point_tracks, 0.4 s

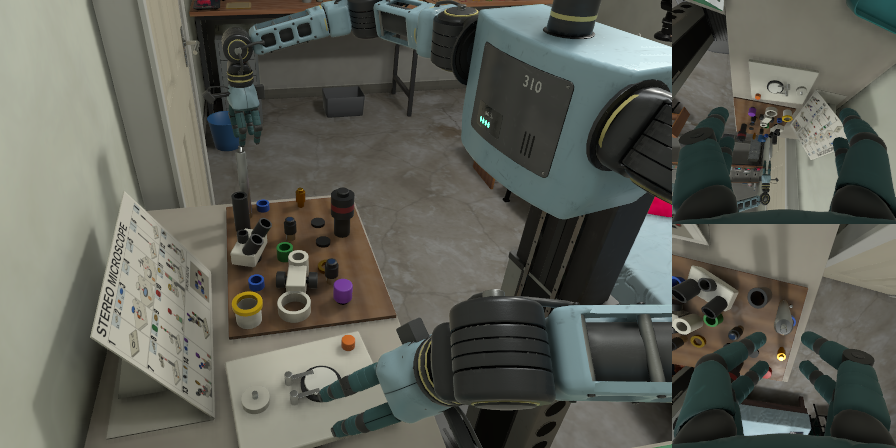R -223 -220 1251, -1 81 59, -40 -54 74, 35, tips 19 -26 131, 19 26 131, -19 25 131, -19 -26 131. L 57 177 547, -26 39 88, -89 26 -38, 112, tips 19 66 131, 19 -66 131, -19 -66 131, -19 66 131. Base. Camera 811, 1 -81 -59
0: (240.7, 87.9, 1.180)
1: (248.6, 139.2, 1.231)
2: (242.6, 129.9, 1.271)
3: (0.019, -0.026, 0.131)
4: (0.019, 0.026, 0.131)
5: (-0.019, 0.025, 0.131)
6: (-0.019, -0.026, 0.131)
10: (436.0, 371.2, 0.441)
11: (334.0, 410.2, 0.522)
12: (436.9, 363.2, 0.572)
13: (0.019, 0.066, 0.131)
14: (0.019, -0.066, 0.131)
15: (-0.019, -0.066, 0.131)
16: (-0.019, 0.066, 0.131)
base: (0.000, 0.000, 0.000)

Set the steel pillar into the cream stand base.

0: (241.0, 91.6, 1.185)
1: (248.9, 142.5, 1.235)
2: (242.9, 133.2, 1.276)
10: (436.0, 371.2, 0.441)
11: (334.0, 410.0, 0.522)
12: (436.8, 363.1, 0.572)
